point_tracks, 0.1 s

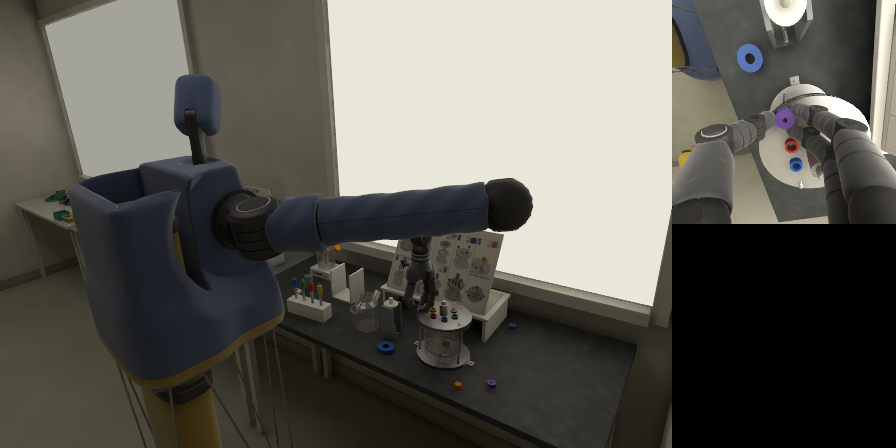R 288 283 1485, 5 94 34, 83 -23 51, 16, tips 0 -22 176, 15 18 178, -15 14 178. Base. Camera 954, -6 -94 -33
0: (419.3, 274.1, 1.444)
1: (415.0, 307.3, 1.476)
2: (422.6, 303.8, 1.494)
3: (0.000, -0.022, 0.176)
4: (0.015, 0.018, 0.178)
5: (-0.015, 0.014, 0.178)
base: (0.000, 0.000, 0.000)

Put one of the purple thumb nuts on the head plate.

0: (418.9, 272.6, 1.442)
1: (415.8, 306.8, 1.468)
2: (421.7, 301.6, 1.498)
3: (0.000, -0.026, 0.176)
4: (0.015, 0.021, 0.178)
5: (-0.015, 0.018, 0.178)
